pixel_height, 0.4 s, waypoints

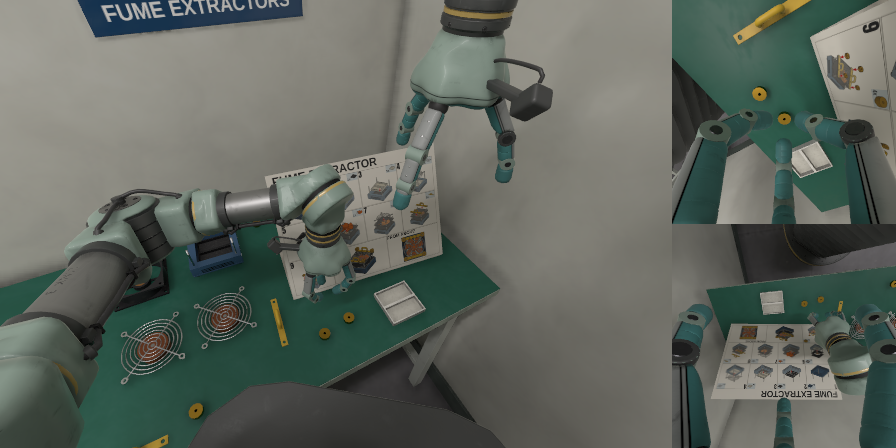R 125 216 325, 0 100 0, -99 0 17, 142, tips 0 -82 147, 71 41 147, -71 41 147. L -21 526 353, 0 100 -2, -41 2 91, 26, tips 0 21 146, 18 -11 146, -18 -11 146. Base. Head 9 44. Camera 648, 0 70 72, 100 0 0

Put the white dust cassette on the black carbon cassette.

R436165432500500500500 L402288071502498500501t500500500i501500501m499500501 B500500500
